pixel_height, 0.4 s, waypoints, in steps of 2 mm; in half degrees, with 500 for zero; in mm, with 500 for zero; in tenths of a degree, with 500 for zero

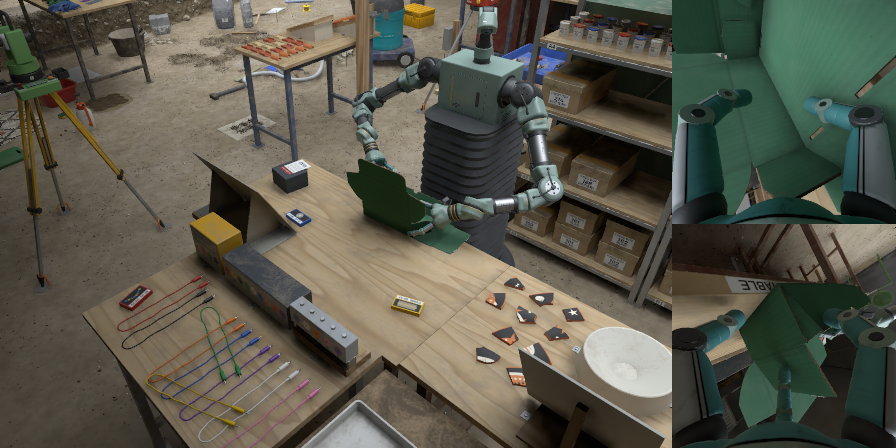R 144 1184 1842, 23 52 -82, 60 -74 -30, 97, tips 0 -56 146, 49 27 146, -49 28 146. L 247 1213 1620, -83 46 32, 56 72 41, 78, tips 0 34 144, 42 -24 146, -52 -27 147. Base. Camera 2030, -2 60 80, 100 4 0

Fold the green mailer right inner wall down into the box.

R382185425521478509499t500499500i499501501m500500500 L414221406485499513505t500515503i500500500m509502500 B500500500
